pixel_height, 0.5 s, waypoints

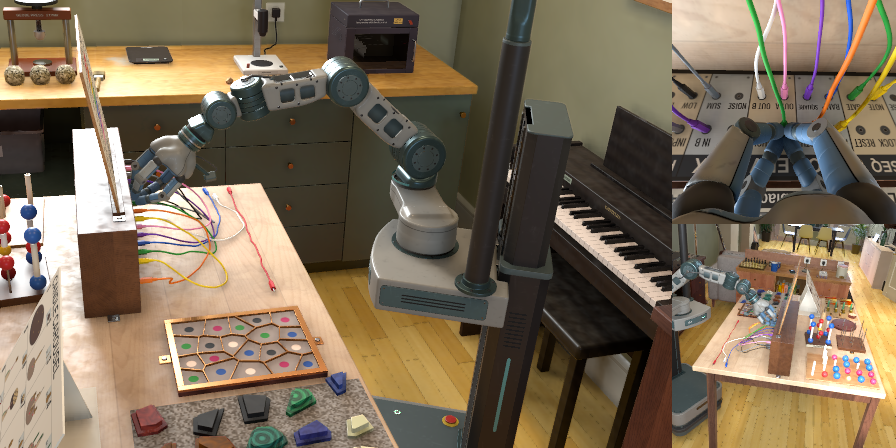R -388 782 1621, -66 72 -22, -26 -49 -83, 3, tips 0 -13 158, 13 0 158, 0 9 157, -10 0 157. Base. Camera 925, 3 45 89, 100 -7 0

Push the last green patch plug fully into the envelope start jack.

R148189150500500501520t500492500i509500499m500512501r490500500 B500500500
